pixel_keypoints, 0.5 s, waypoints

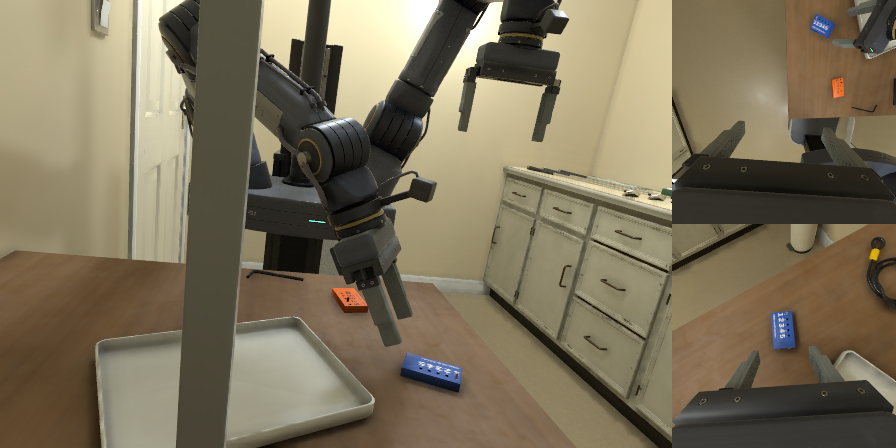R 75 119 550, 35 93 8, -31 19 -93, 70. L 261 -150 704, -13 96 24, -99 -13 -3, 110. Camera 297, 13 -96 -24

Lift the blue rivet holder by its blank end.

R529519500567637487556673514 L680238500623349500703365500
